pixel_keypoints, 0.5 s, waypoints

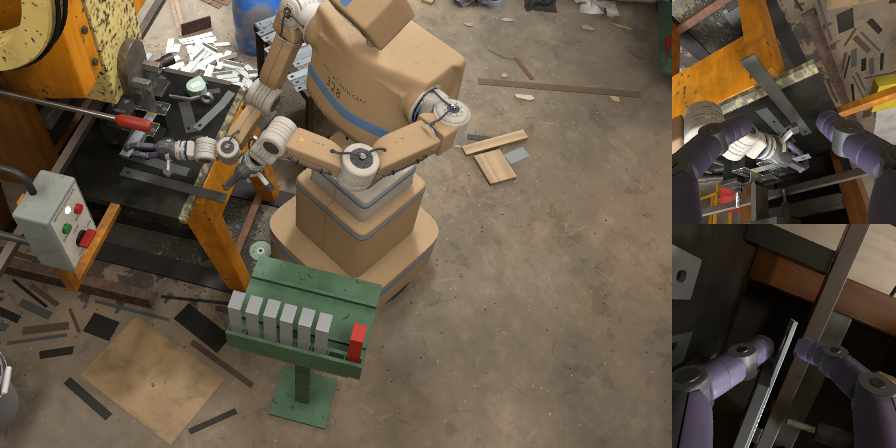R -634 -225 2075, -100 0 4, -4 -27 -96, 15, tips 0 -16 146, 0 16 147. L -276 -119 1852, -46 29 84, -62 57 -54, 46, tips 0 32 146, 0 -31 146. Base. Camera 1655, 5 -56 -83

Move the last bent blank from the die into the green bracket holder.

R332389500295391497293387504t500510500i500490500 L415411500390445499409424501t500500499i500499500 B500500500
